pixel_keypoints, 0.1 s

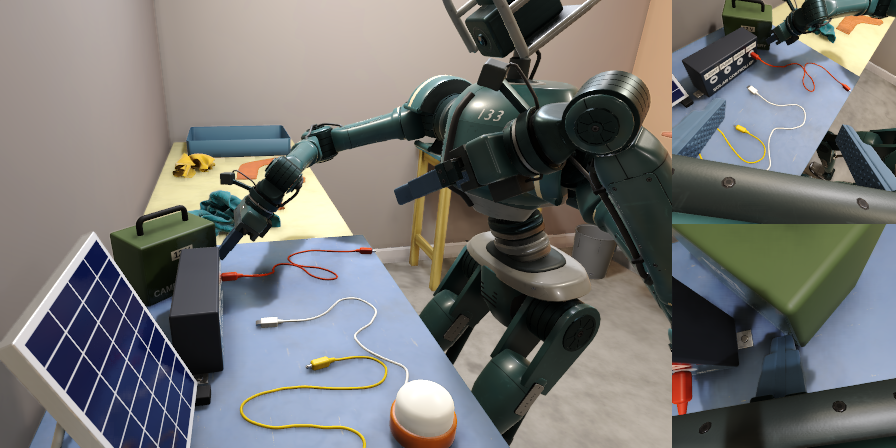R -238 59 964, -64 76 14, -22 -35 91, 0. L 128 -49 585, -57 25 78, 75 -21 62, 110. Base. Camera 490, 2 -92 -38

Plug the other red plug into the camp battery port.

R415472519380538524381531524 L680386503627429503563454503
